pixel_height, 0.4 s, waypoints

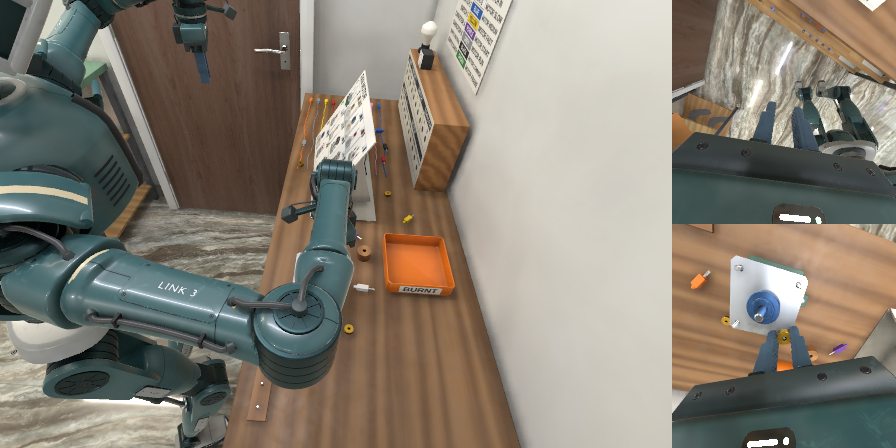R 25 566 453, 0 100 0, -43 0 90, 18. L -303 363 840, 1 100 0, 23 0 -97, 23. Base. Camera 687, 5 72 69, 100 -7 0

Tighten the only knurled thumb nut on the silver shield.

R329252121501603500491 L204074324
